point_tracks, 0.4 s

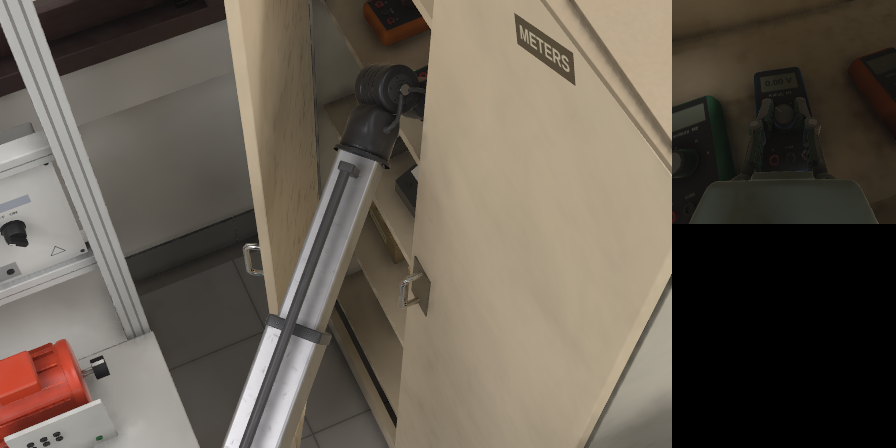R 262 -152 1680, 84 16 52, 16 85 -51, 27. Base. Camera 2559, -1 -52 -86
0: (446.7, 104.3, 1.617)
1: (505.8, 108.8, 1.692)
2: (513.3, 134.0, 1.668)
base: (0.000, 0.000, 0.000)

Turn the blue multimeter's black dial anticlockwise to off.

0: (447.9, 108.5, 1.613)
1: (503.3, 105.7, 1.695)
2: (515.8, 137.4, 1.664)
